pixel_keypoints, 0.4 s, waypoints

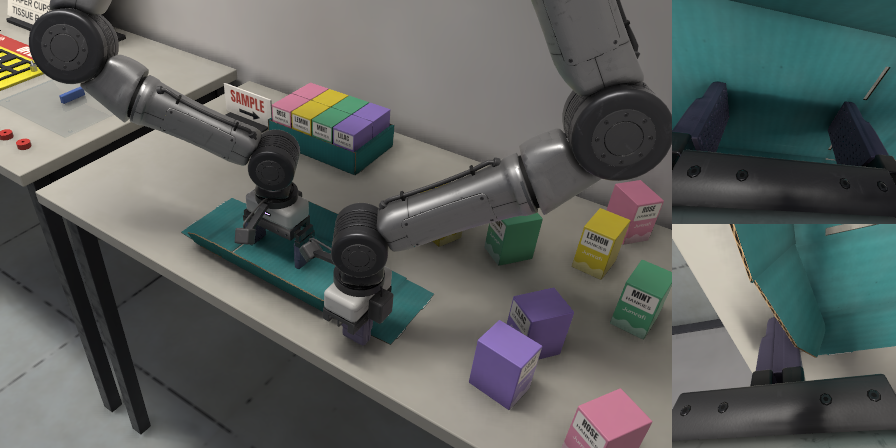R 30 157 926, -1 79 61, 59 -49 64, 0. L -97 37 1090, -1 79 62, -81 -37 46, 94. Base. Camera 715, 1 -79 -62

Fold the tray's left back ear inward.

R527516557521612553528601552 L440452505417517506469557504 B500500500
